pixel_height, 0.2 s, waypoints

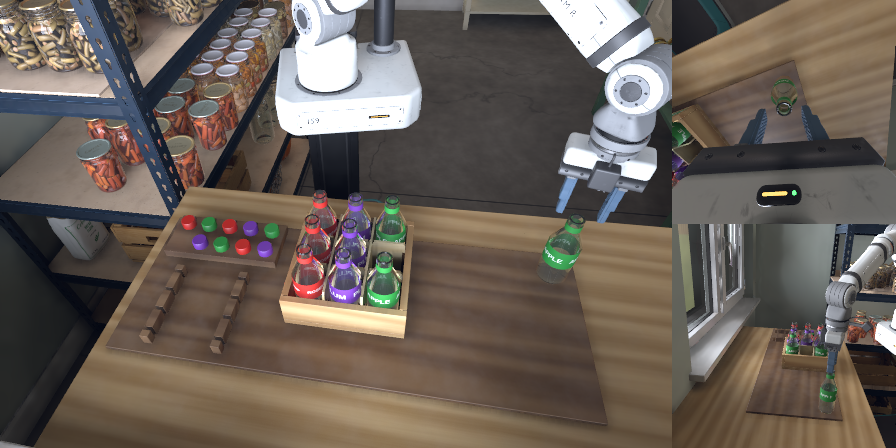R 365 519 502, 0 100 0, 90 0 -43, 50. Camera 702, -4 73 69, 100 5 0

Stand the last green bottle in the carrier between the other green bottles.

R577217161
